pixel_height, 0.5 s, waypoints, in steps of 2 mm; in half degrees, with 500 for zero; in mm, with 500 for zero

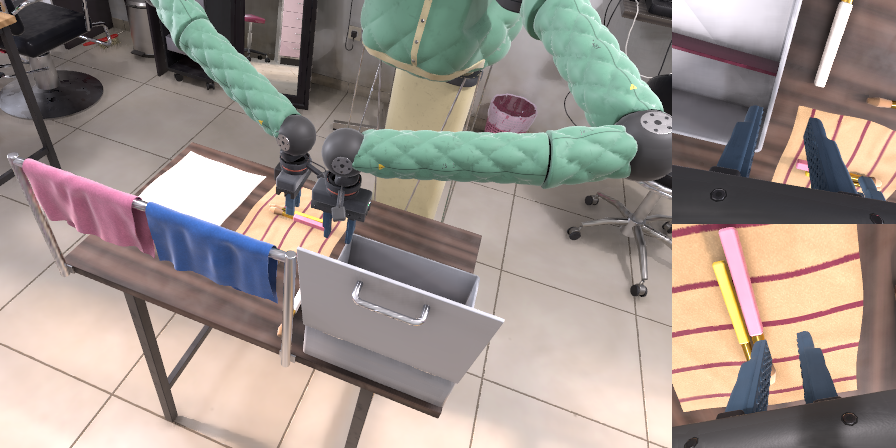R -28 814 900, 0 100 0, -32 0 -95, 23. L 75 723 723, 3 100 -1, -95 3 32, 36. Camera 1653, 7 69 72, 100 -10 0

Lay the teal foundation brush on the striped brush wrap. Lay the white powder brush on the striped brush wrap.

R256216420499504500500 L311240443497499494500
